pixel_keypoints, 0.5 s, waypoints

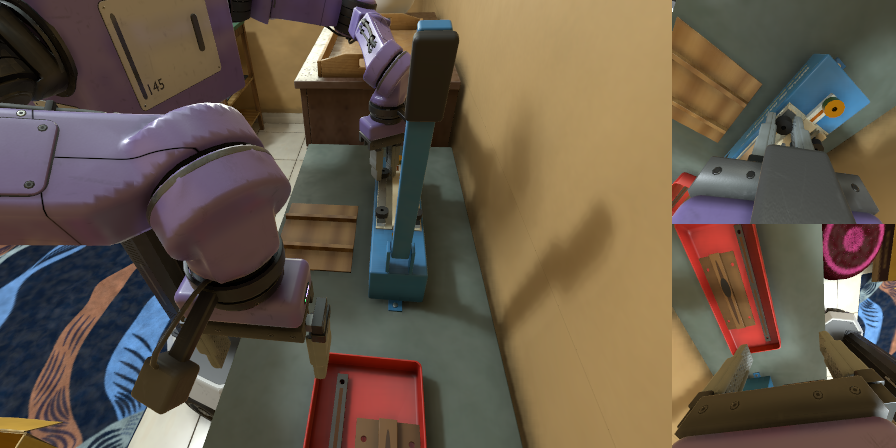R -67 131 349, 4 74 67, -99 -5 11, 94. L 102 -113 747, 4 74 67, 92 -29 26, 24. Base. Camera 524, -4 -74 -67

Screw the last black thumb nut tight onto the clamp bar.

R406578501488701498379684501 L549340499546408520546430478 B500500499
